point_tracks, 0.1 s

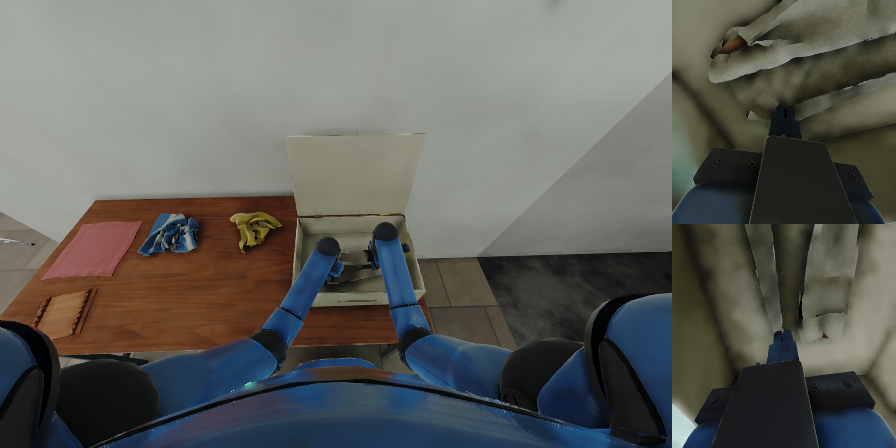R 153 164 877, -1 59 80, -22 -79 58, 1. L -25 210 881, 0 60 80, 89 37 -28, 2. Base. Camera 874, 0 -60 -80
0: (378.9, 249.5, 0.781)
1: (374.8, 267.1, 0.871)
2: (373.1, 262.4, 0.884)
10: (327.9, 262.5, 0.784)
11: (331.1, 277.5, 0.878)
12: (326.3, 275.1, 0.884)
base: (0.000, 0.000, 0.000)

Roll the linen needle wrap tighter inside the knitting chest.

0: (379.7, 253.9, 0.782)
1: (375.5, 271.1, 0.873)
2: (374.3, 266.3, 0.885)
10: (327.9, 262.5, 0.784)
11: (331.0, 277.5, 0.878)
12: (326.4, 275.2, 0.884)
